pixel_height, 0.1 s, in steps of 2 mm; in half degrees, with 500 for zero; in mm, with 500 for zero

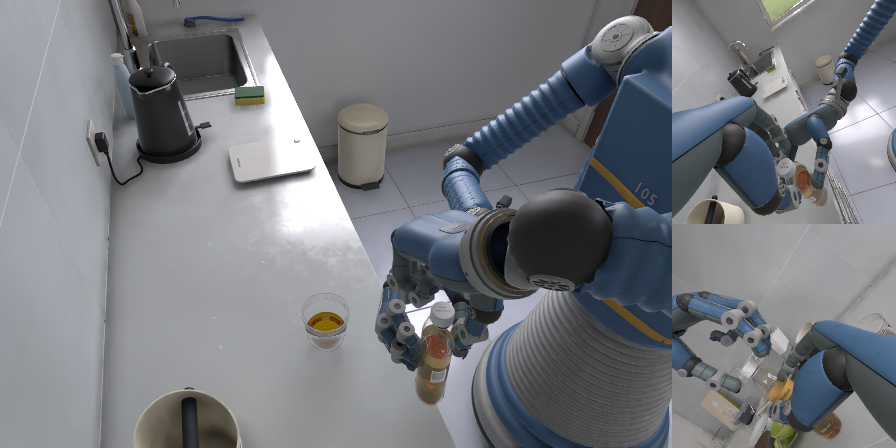R 149 675 448, 2 3 -100, -100 -5 -3, 41, tips 27 39 198, 37 107 200, 7 105 200, -22 103 194. L 149 582 443, 0 100 0, 43 0 -90, 73, tips 27 -25 198, 42 -124 199, 11 -124 199, -18 -65 105. Camera 1702, 0 69 73, 100 0 0

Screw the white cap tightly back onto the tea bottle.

R433342514500500500485t504550482i499472491m501485494r501495499 L445295574500500500499t500499500i500499500m500499500r500500501
